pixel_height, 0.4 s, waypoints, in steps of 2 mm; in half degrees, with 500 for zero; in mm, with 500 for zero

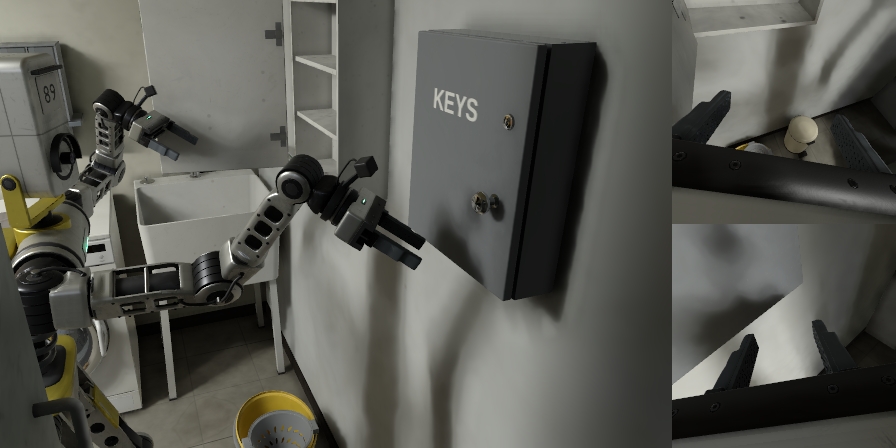R 120 366 749, 85 49 -20, -23 0 -97, 60. L -388 358 1332, 86 50 -11, -16 7 -98, 110. Camera 1667, 0 39 92, 100 0 0

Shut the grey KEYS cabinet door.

done
